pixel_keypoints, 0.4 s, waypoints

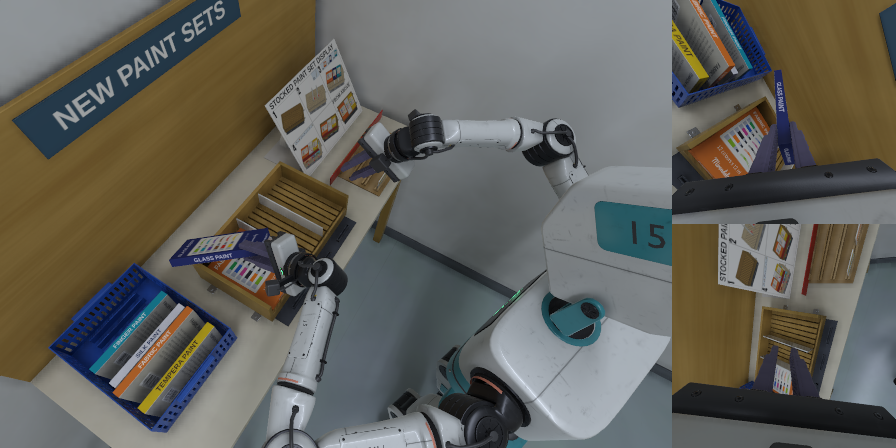R 37 -134 936, -54 17 82, 68 67 31, 22. L -208 64 870, -74 -15 65, -20 -88 -43, 22. Base. Camera 1057, 5 -52 -85

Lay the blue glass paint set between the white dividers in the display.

R544398500508411500519429500 L478584624452532601453546605 B500500500
